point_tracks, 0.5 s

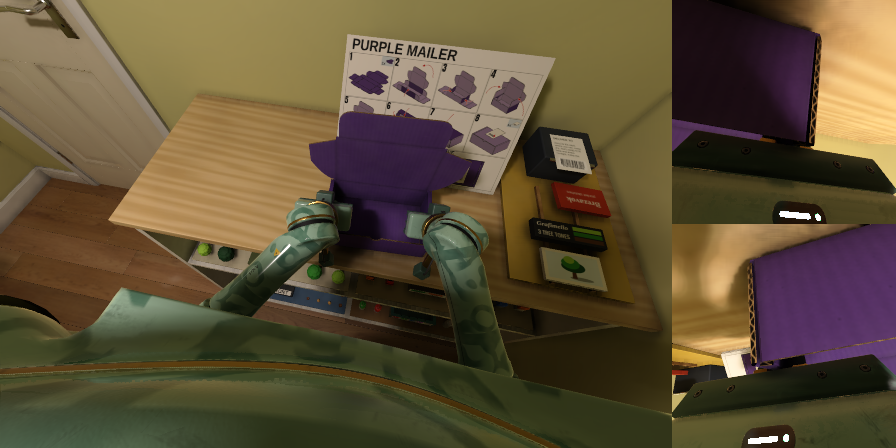R 204 -12 614, 10 -19 98, -99 -14 8, 9. L -13 -45 629, 12 -25 96, -99 -14 8, 9. Base. Camera 571, 0 -48 -88
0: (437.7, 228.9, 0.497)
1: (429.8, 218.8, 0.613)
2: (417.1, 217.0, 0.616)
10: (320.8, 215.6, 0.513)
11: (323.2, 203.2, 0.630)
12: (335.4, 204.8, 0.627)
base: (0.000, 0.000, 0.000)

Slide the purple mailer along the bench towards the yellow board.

0: (433.9, 234.3, 0.505)
1: (426.4, 223.5, 0.621)
2: (417.7, 222.0, 0.623)
10: (320.0, 216.4, 0.526)
11: (326.0, 204.6, 0.642)
12: (334.1, 206.0, 0.640)
